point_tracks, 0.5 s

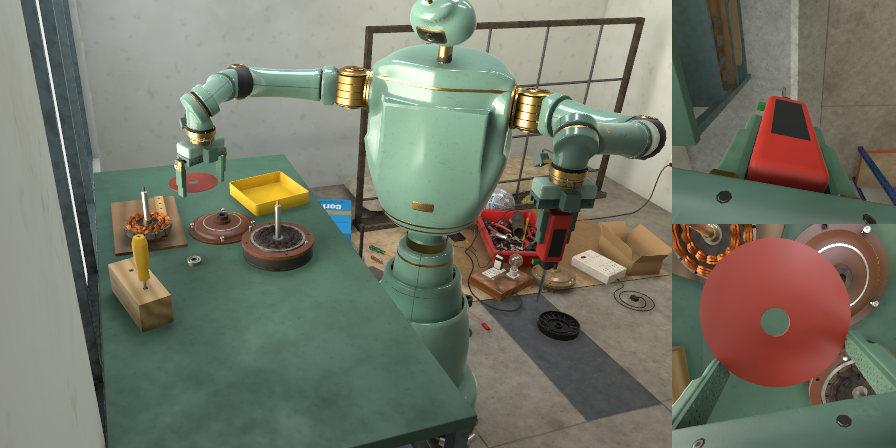R -333 -99 1560, -9 84 53, 64 -36 68, 109. L 432 25 1252, -4 88 47, 99 -1 10, 42. Base. Camera 842, 4 -88 -47
0: (200.0, 138.7, 1.497)
1: (180.0, 191.3, 1.516)
2: (220.6, 175.1, 1.604)
10: (564.4, 180.6, 1.196)
11: (566.8, 235.5, 1.255)
12: (537.0, 235.9, 1.249)
base: (0.000, 0.000, 0.000)

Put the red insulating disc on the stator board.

0: (161.3, 139.4, 1.517)
1: (142.8, 190.8, 1.537)
2: (183.0, 175.9, 1.621)
10: (564.5, 180.1, 1.196)
11: (564.4, 235.1, 1.255)
12: (539.5, 235.5, 1.249)
